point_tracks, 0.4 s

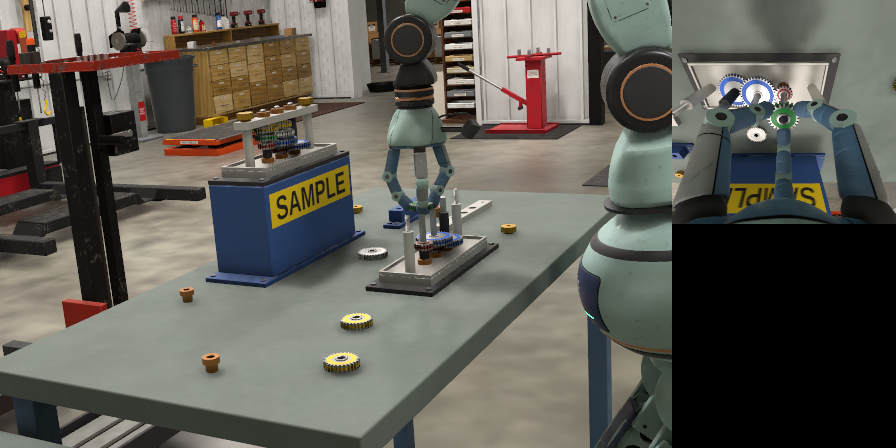R 132 -34 1468, 8 97 23, -86 18 -47, 27, tips 0 -22 145, 18 11 146, -19 10 146. Base. Camera 438, -8 -97 -23
0: (415.1, 124.7, 1.440)
1: (431.8, 198.7, 1.479)
2: (407.2, 203.8, 1.457)
3: (0.000, -0.022, 0.145)
4: (0.018, 0.011, 0.146)
5: (-0.019, 0.010, 0.146)
base: (0.000, 0.000, 0.000)

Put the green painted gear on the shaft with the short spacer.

0: (416.8, 149.8, 1.450)
1: (429.4, 223.6, 1.485)
2: (412.8, 227.3, 1.470)
3: (0.000, -0.008, 0.139)
4: (-0.001, 0.001, 0.136)
5: (0.000, -0.001, 0.136)
